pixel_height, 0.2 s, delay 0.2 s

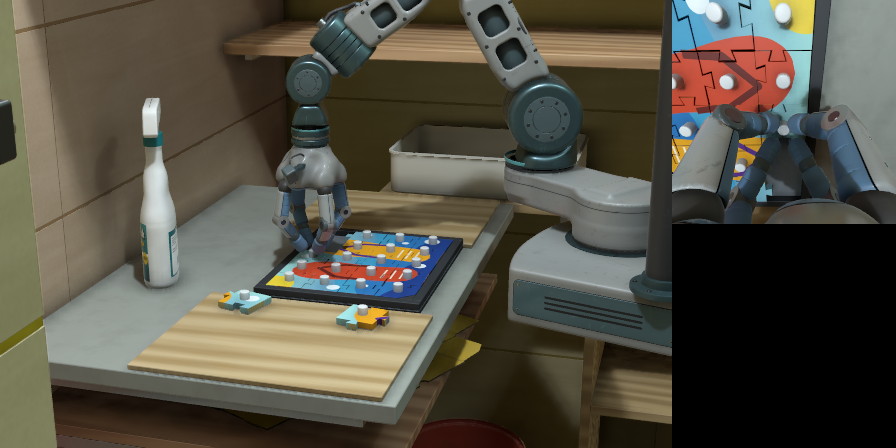R -46 567 1711, 0 100 0, -45 0 89, 21, tips 0 -20 157, 19 0 157, 0 20 157, -18 0 156. Base. Camera 614, 0 30 95, 100 2 0

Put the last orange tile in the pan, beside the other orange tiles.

R319227084500503500502t500499501i501500500m500501501r497500501
